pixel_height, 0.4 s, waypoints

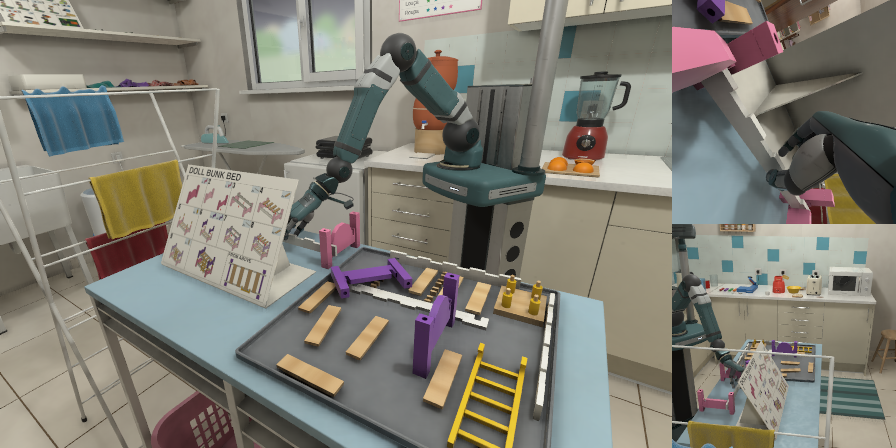R -148 401 934, -43 88 21, -62 -11 -78, 13, tips 15 27 124, 15 67 125, 6 42 72. Base. Camera 462, -2 37 93, 100 4 0

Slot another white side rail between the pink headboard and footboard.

R291227081499500499496t500503500i500496500m500501502 B500500500
